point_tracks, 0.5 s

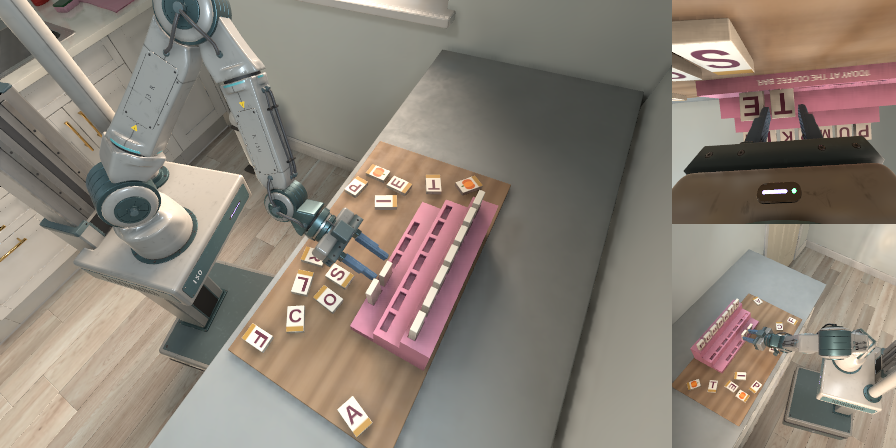R 81 82 714, 81 58 2, 52 -74 42, 40. Base. Camera 718, -11 -55 -83
0: (327.0, 229.0, 0.711)
1: (368.0, 275.2, 0.701)
2: (382.0, 251.9, 0.726)
base: (0.000, 0.000, 0.000)

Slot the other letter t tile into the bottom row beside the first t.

0: (345.7, 195.8, 0.703)
1: (373.4, 246.8, 0.734)
2: (393.1, 226.5, 0.739)
